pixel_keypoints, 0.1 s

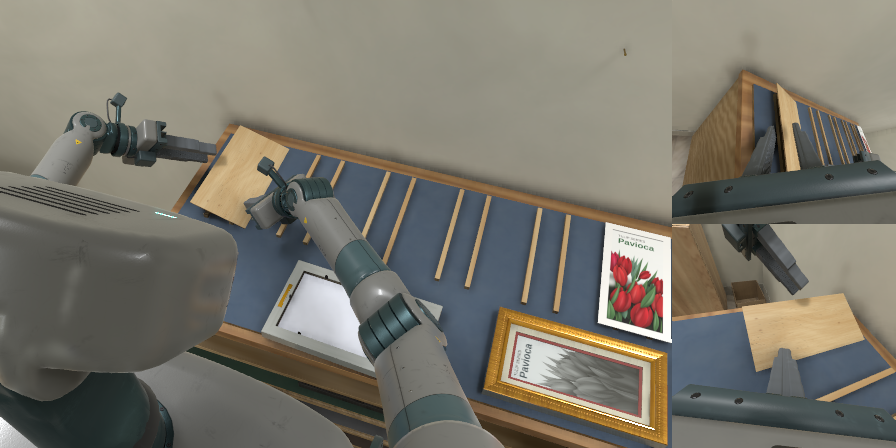R -182 -41 1281, -53 2 85, 69 -57 44, 0. L -288 -157 1319, 78 7 62, 61 -31 -73, 32. Base. Camera 1004, -1 -62 -78

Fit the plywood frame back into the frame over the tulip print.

R440467502412475502419467502 L325391507 B500500500
